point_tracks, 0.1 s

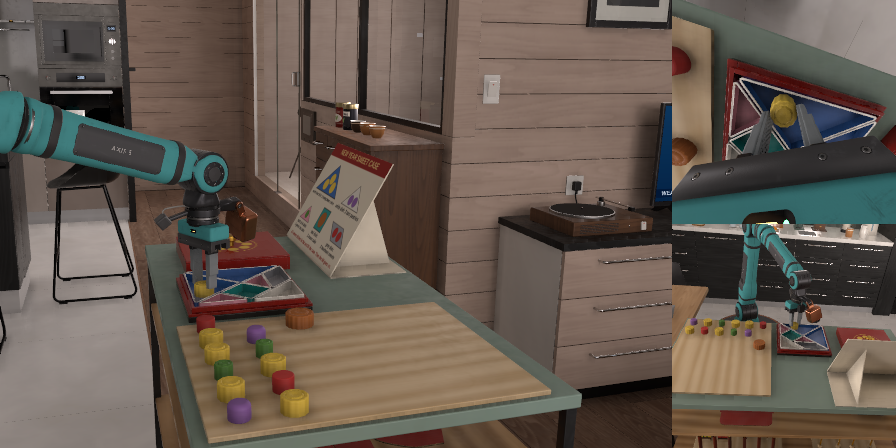R -268 114 1496, -1 97 23, -73 -16 66, 35. Camera 512, 1 -97 -23
0: (201.9, 221.6, 1.469)
1: (212.0, 281.9, 1.478)
2: (195.3, 276.2, 1.515)

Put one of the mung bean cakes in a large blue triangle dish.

0: (202.4, 226.2, 1.471)
1: (214.5, 287.1, 1.476)
2: (193.9, 279.8, 1.521)
